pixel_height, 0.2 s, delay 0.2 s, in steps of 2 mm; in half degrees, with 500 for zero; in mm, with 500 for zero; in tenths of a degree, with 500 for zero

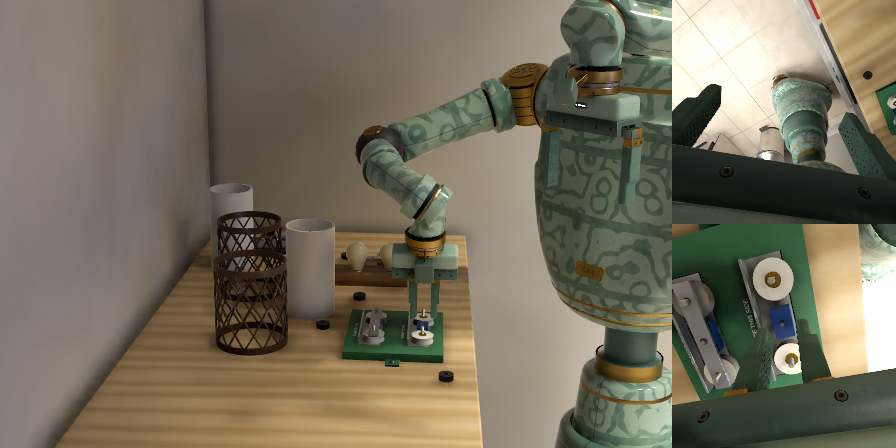R 154 634 1654, 2 98 18, 99 0 -10, 23. L 325 314 1267, 0 100 0, -64 0 77, 110. Base. Camera 1593, 0 28 96, 100 0 0

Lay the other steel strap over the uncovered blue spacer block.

R423306482500500501500 L586184640 B500500500
